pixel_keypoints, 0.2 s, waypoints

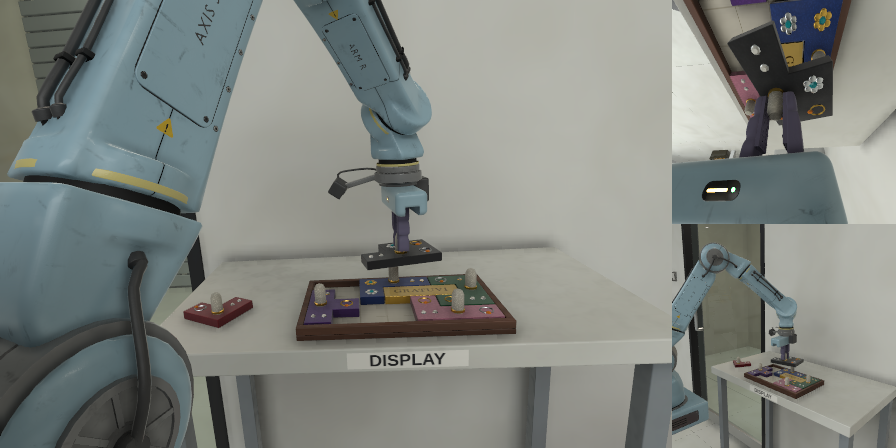R 99 24 620, 7 97 24, -9 -23 97, 16. Camera 284, -6 -97 -23

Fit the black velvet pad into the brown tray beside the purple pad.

R540422436544548444542540432
